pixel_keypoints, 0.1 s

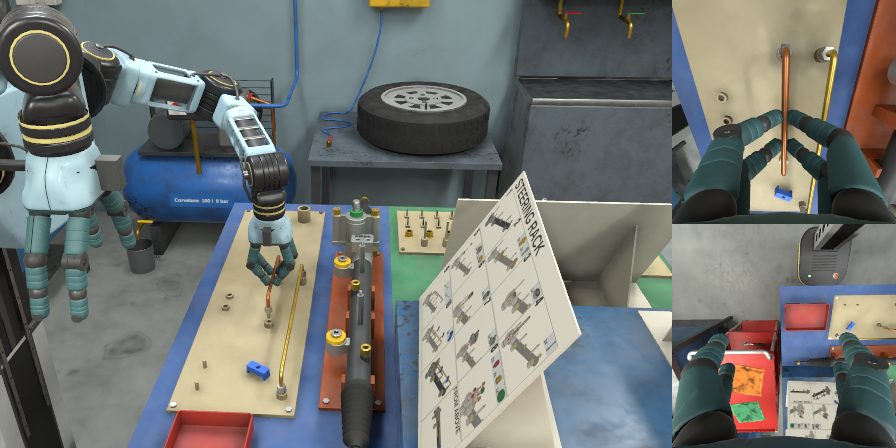R -252 45 647, 0 88 48, 6 -47 88, 112, tips 19 -66 131, 19 66 131, -19 66 131, -19 -66 131. L -125 99 1258, 0 88 47, 100 3 -5, 1, tips 19 9 130, 19 -8 130, -19 -8 130, -19 9 130. Base. Camera 757, 0 -88 -47

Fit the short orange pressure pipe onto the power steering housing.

R229402500224622500276517500 L442467488449550488441549488t500488495i500519490m500520489r500480489
